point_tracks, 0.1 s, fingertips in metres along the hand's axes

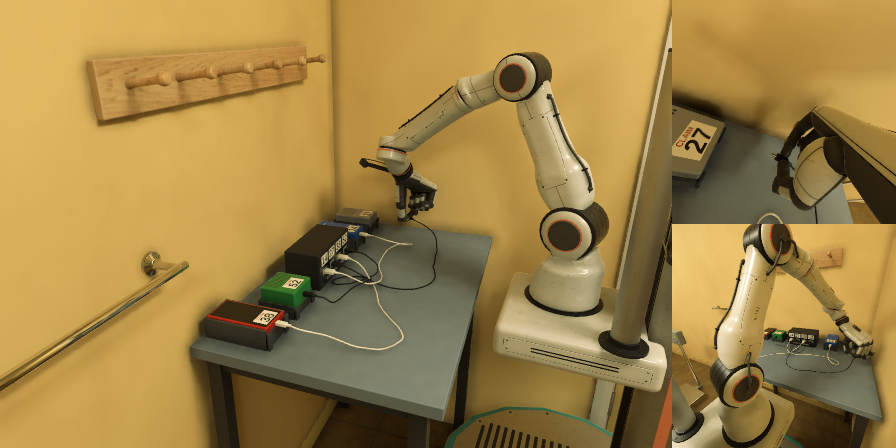R 237 -10 1597, 3 94 35, 64 -29 71, 0, tips 24 53 154, 27 79 156, 9 64 89, -14 60 79, -31 60 72. Base. Camera 620, -2 -93 -36
0: (409.2, 184.0, 1.555)
1: (406.8, 220.8, 1.590)
2: (410.1, 219.0, 1.604)
3 thumb: (0.024, 0.053, 0.154)
4 index: (0.027, 0.079, 0.156)
5 middle: (0.009, 0.064, 0.089)
6 ring: (-0.014, 0.060, 0.079)
7 little: (-0.031, 0.060, 0.072)
base: (0.000, 0.000, 0.000)

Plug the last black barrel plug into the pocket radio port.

0: (403.2, 185.0, 1.564)
1: (401.1, 221.6, 1.599)
2: (403.7, 219.7, 1.614)
3 thumb: (0.027, 0.067, 0.147)
4 index: (0.029, 0.066, 0.148)
5 middle: (0.009, 0.064, 0.090)
6 ring: (-0.015, 0.061, 0.079)
7 little: (-0.031, 0.059, 0.072)
